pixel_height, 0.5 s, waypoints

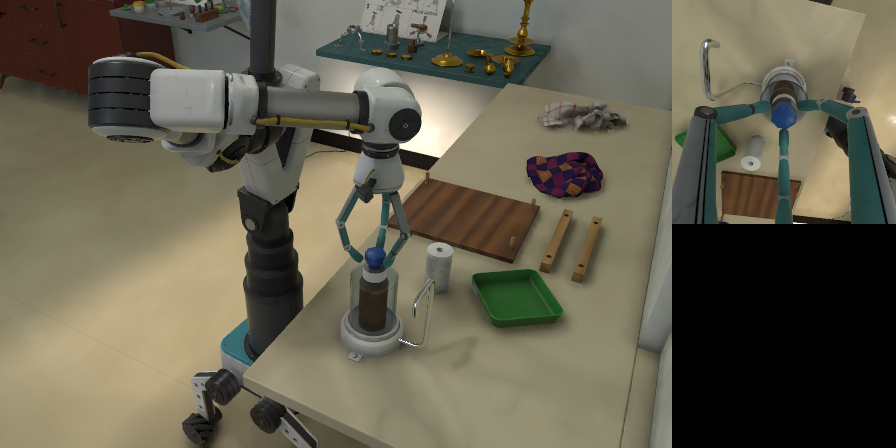R 72 609 830, 0 100 0, -66 0 75, 43, tips 0 -28 199, 25 14 199, -24 14 199. Camera 806, 0 55 84, 100 0 0

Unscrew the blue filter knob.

R374253197500633500499t500500500i500500500m500500500
